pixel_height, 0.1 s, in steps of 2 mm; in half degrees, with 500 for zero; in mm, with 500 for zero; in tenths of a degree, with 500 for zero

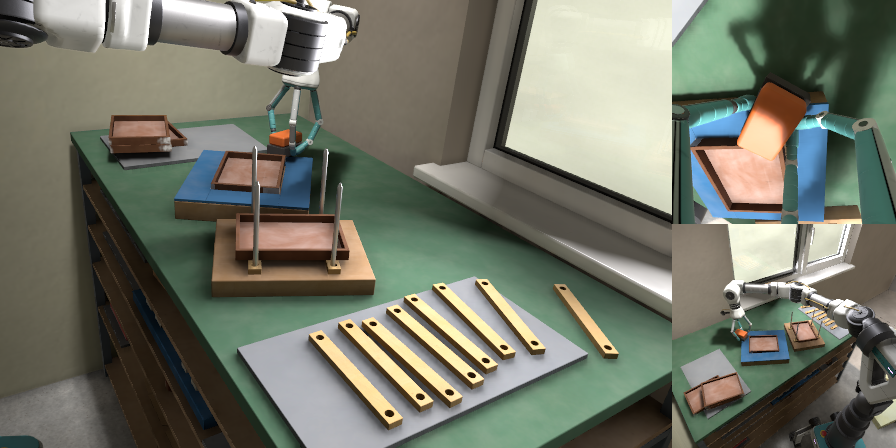R -70 430 1239, -10 99 -12, 82 1 -58, 36, tips 0 -42 198, 3 15 193, -6 15 194. Base. Camera 1290, 4 44 90, 100 -8 0

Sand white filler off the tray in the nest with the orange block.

R281151429500500500485t500537491i492482494m507473493
